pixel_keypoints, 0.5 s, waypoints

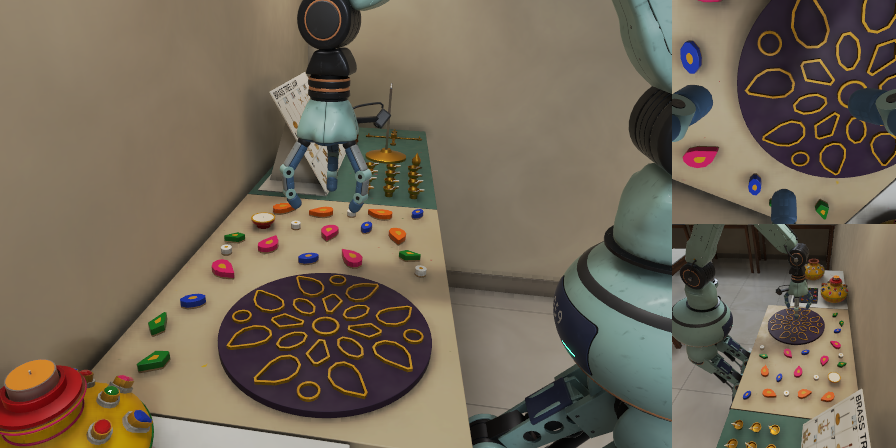R -14 -45 710, -2 91 41, -12 41 -90, 89, tips 0 -55 147, 44 25 147, -44 25 147. Base. Camera 1209, 3 -90 -43

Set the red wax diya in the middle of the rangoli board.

R456354681460439642451459702t500521498i479488497m521488497 B500500500
